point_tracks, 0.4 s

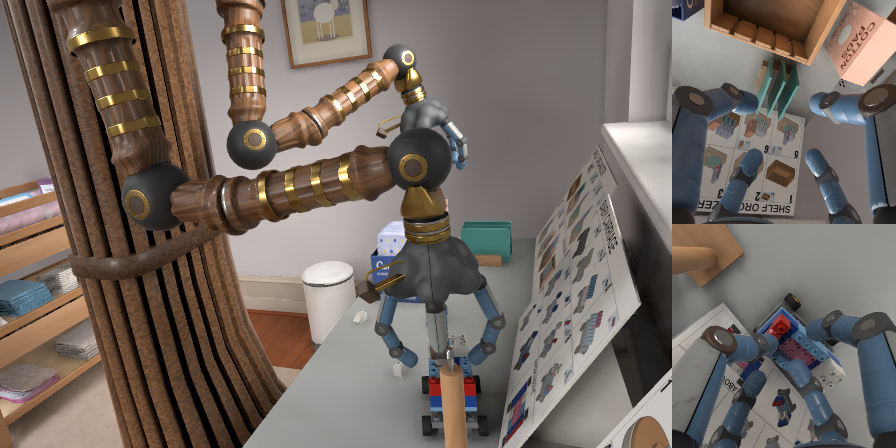R 152 186 703, 17 94 30, 18 -33 93, 23, tips 0 -23 178, 45 0 178, 0 20 178, -44 0 178. L 275 -149 1267, 43 86 28, -63 6 78, 80, tips 0 50 179, 50 0 179, 0 -50 179, -50 0 179. Camera 526, -13 -95 -29
0: (432.2, 276.9, 0.668)
1: (441.8, 362.3, 0.683)
2: (441.2, 344.9, 0.723)
3: (0.000, -0.023, 0.178)
4: (0.045, 0.000, 0.178)
5: (0.000, 0.020, 0.178)
6: (-0.044, 0.000, 0.178)
10: (424.3, 122.0, 1.232)
11: (427.1, 167.6, 1.305)
12: (458.0, 161.8, 1.228)
13: (0.000, 0.050, 0.179)
14: (0.050, 0.000, 0.179)
15: (0.000, -0.050, 0.179)
16: (-0.050, 0.000, 0.179)

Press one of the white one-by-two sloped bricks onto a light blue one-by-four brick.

0: (385.0, 251.1, 0.764)
1: (399.9, 334.1, 0.756)
2: (410.6, 303.3, 0.838)
3: (0.000, -0.047, 0.179)
4: (0.061, 0.000, 0.178)
5: (0.000, 0.046, 0.179)
6: (-0.059, 0.000, 0.179)
10: (424.2, 121.7, 1.233)
11: (427.2, 167.3, 1.306)
12: (458.1, 161.4, 1.228)
15: (0.000, -0.049, 0.179)
16: (-0.049, 0.000, 0.179)
